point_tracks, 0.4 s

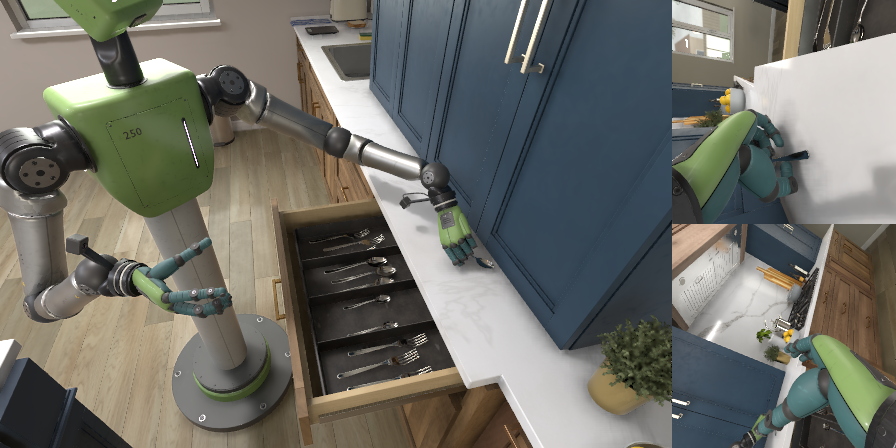R -211 75 618, 90 -40 18, 42 68 -60, 96, tips 15 -12 123, 21 106 124, 4 106 125, -13 107 122, -28 104 102. L 332 86 943, 60 69 41, 25 -65 72, 12, tips 16 -27 107, 17 -65 107, 6 -43 74, -10 -40 66, -21 -39 59. Camera 866, -1 -75 -67
0: (141.1, 297.7, 0.596)
1: (204.1, 242.5, 0.653)
2: (219.2, 294.0, 0.583)
3: (0.015, -0.012, 0.123)
4: (0.021, 0.106, 0.124)
5: (0.004, 0.106, 0.125)
6: (-0.013, 0.107, 0.122)
7: (-0.028, 0.104, 0.102)
10: (440.8, 224.5, 0.893)
11: (462.8, 251.9, 0.954)
12: (462.8, 260.7, 0.931)
13: (0.016, -0.027, 0.107)
14: (0.017, -0.065, 0.107)
15: (0.006, -0.043, 0.074)
16: (-0.010, -0.040, 0.066)
17: (-0.021, -0.039, 0.059)

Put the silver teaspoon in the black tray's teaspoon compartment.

0: (141.3, 297.7, 0.596)
1: (204.2, 242.4, 0.653)
2: (219.3, 293.9, 0.583)
10: (438.4, 228.4, 0.888)
11: (460.6, 257.4, 0.945)
12: (460.6, 263.0, 0.930)
13: (0.018, -0.035, 0.103)
14: (0.019, -0.058, 0.104)
15: (0.007, -0.043, 0.073)
16: (-0.010, -0.040, 0.065)
17: (-0.021, -0.039, 0.058)
